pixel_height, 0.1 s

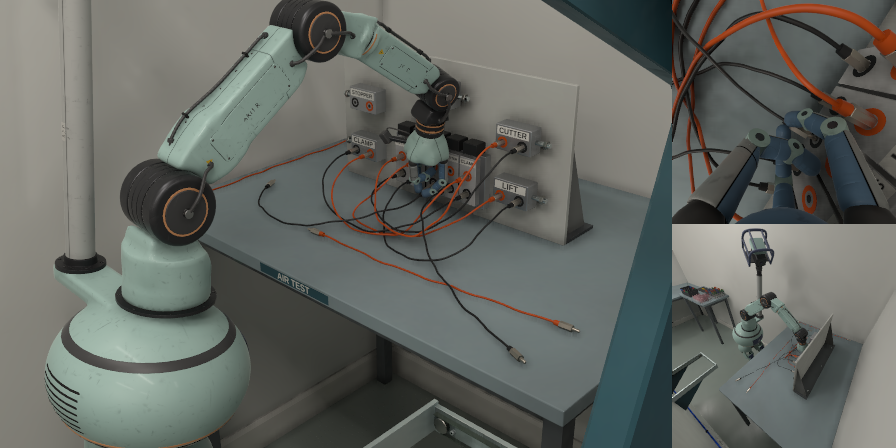R 155 719 1671, -9 97 21, 75 -7 66, 16, tips 0 28 100, 9 4 144, -9 4 144. Base. Camera 778, -2 43 90, 100 4 0

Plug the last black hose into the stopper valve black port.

R421189060500500499485t500500500i496500498m504500498
